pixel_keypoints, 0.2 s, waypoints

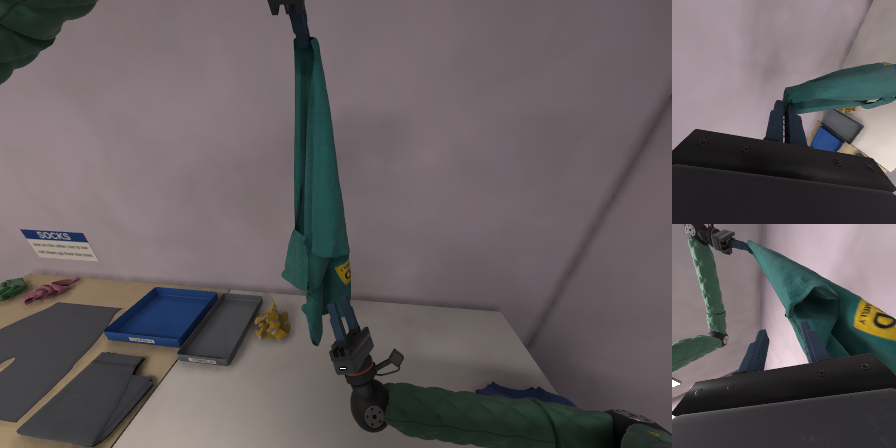R 7 183 505, -32 -93 18, 48 0 88, 45. L -60 -340 406, 8 21 97, -8 98 -21, 4. Base. Head 6 26. Camera 929, 0 -90 -44

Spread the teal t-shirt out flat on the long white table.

R514703492493624495503614502 L445109498466226500467213498 B500500500
